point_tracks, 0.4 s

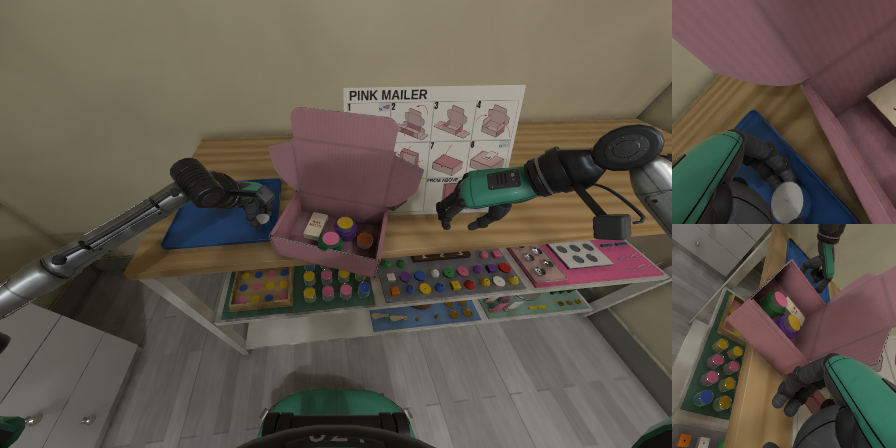R 247 -1 444, 5 50 87, -97 -18 16, 31, tips 15 24 124, 24 70 126, 7 70 126, -10 40 66, -22 39 60. L -188 -14 571, 0 65 76, -17 75 -64, 31, tips 15 -24 124, 24 -69 125, 6 -70 125, -10 -40 62, -21 -39 56. Base. Head 0 41. Camera 440, 0 -66 -75
0: (493.6, 183.1, 0.340)
1: (473.5, 224.8, 0.440)
2: (446.0, 220.1, 0.448)
3: (0.015, 0.024, 0.124)
4: (0.024, 0.070, 0.126)
5: (0.007, 0.070, 0.126)
6: (-0.010, 0.040, 0.066)
7: (-0.022, 0.039, 0.060)
10: (247.2, 180.1, 0.480)
11: (257.2, 225.2, 0.554)
12: (264.9, 210.6, 0.587)
13: (0.015, -0.024, 0.124)
14: (0.024, -0.069, 0.125)
15: (0.006, -0.070, 0.125)
16: (-0.010, -0.040, 0.062)
17: (-0.021, -0.039, 0.056)
base: (0.000, 0.000, 0.000)
head: (0.001, 0.719)

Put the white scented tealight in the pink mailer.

4: (0.024, 0.071, 0.126)
7: (-0.021, 0.039, 0.060)
10: (243.8, 171.1, 0.462)
11: (255.8, 216.8, 0.541)
12: (261.5, 206.3, 0.564)
13: (0.017, -0.037, 0.121)
14: (0.023, -0.063, 0.123)
15: (0.006, -0.063, 0.123)
16: (-0.010, -0.041, 0.058)
17: (-0.021, -0.040, 0.053)
head: (-0.002, 0.719)
